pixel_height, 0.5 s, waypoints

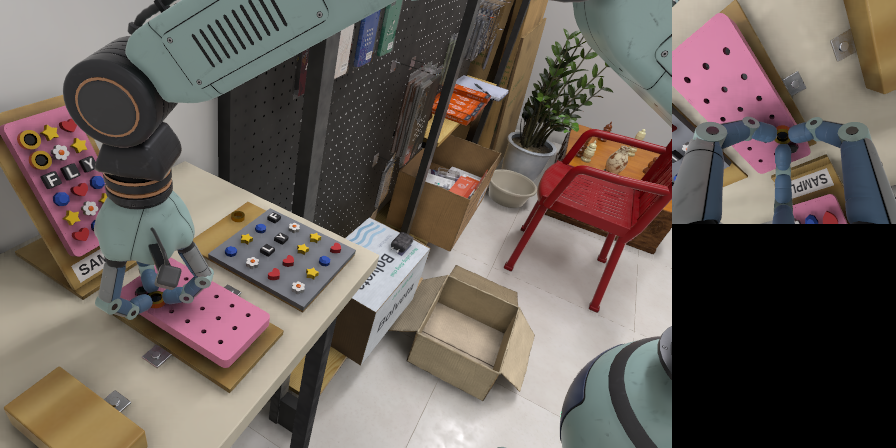R -149 425 377, 1 100 -1, -100 1 -1, 16, tips 0 -17 132, 13 7 131, -14 7 131. Base. Camera 464, 9 60 79, 99 -15 0

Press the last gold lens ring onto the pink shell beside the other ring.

R163276057500495500516t500493500i507505501m493505501
